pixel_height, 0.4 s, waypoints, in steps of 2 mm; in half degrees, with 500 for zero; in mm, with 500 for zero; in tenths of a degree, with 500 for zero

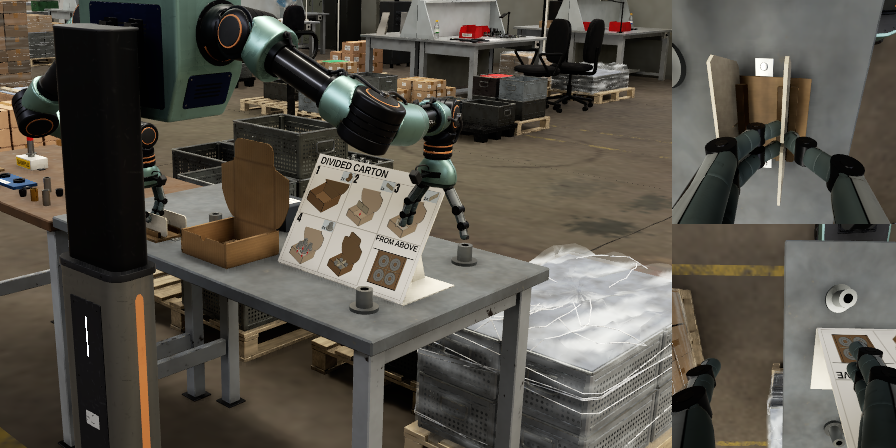R 214 519 1801, 0 100 0, -76 0 65, 126, tips 0 -75 146, 12 74 147, -12 74 147. L -507 669 2379, 5 100 5, -70 7 -71, 0, tips 0 8 145, 12 -8 147, -12 -9 147. Base. Camera 1548, 0 28 96, 100 -1 0

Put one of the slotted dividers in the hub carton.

R433225514500500500500 L150192474500499499501t500494498i500504499m500504498
